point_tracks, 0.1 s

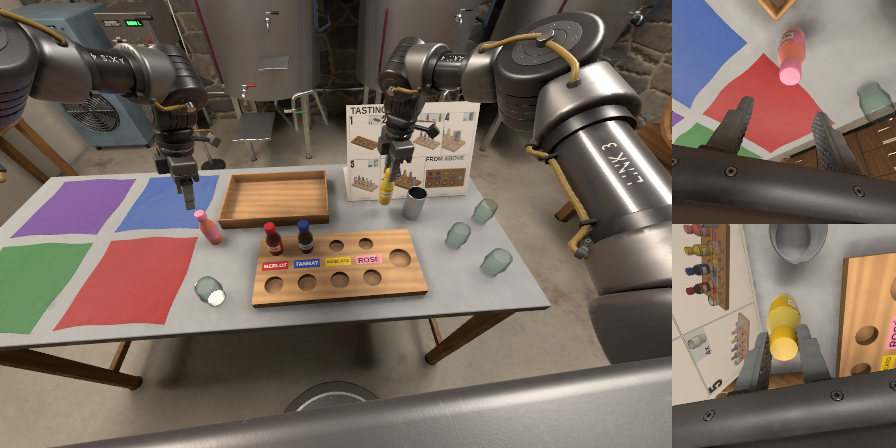R 155 -145 708, 0 63 77, 20 76 -62, 26. L -371 -68 608, -23 74 63, 60 62 -51, 60. Base. Camera 615, 0 -63 -77
0: (397.0, 134.3, 0.615)
1: (386.3, 167.4, 0.722)
2: (391.7, 177.6, 0.693)
10: (176.4, 150.2, 0.533)
11: (189.5, 204.9, 0.588)
12: (179.9, 186.6, 0.629)
base: (0.000, 0.000, 0.000)

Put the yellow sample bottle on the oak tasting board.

0: (390.2, 135.0, 0.592)
1: (380.7, 170.3, 0.696)
2: (384.9, 179.1, 0.672)
10: (176.3, 150.4, 0.533)
11: (189.4, 205.0, 0.588)
12: (179.8, 186.7, 0.628)
